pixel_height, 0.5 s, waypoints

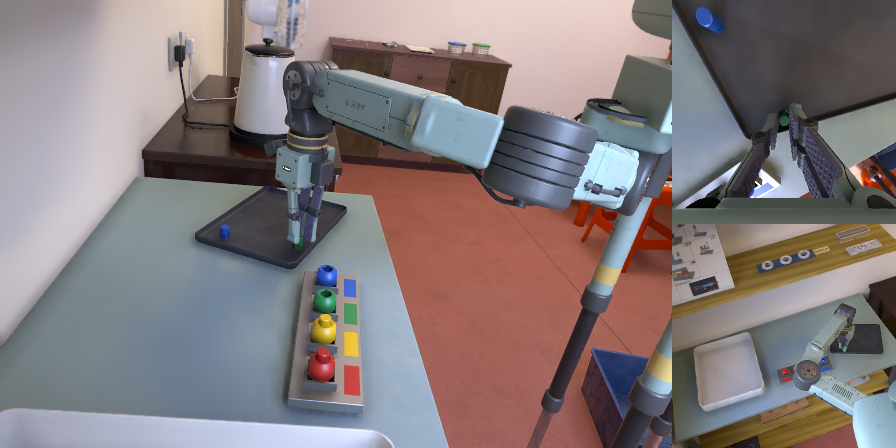R -18 400 782, 0 100 0, 64 0 77, 14. Camera 440, 5 44 90, 99 -11 0

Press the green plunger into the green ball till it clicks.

R300216068500496500486
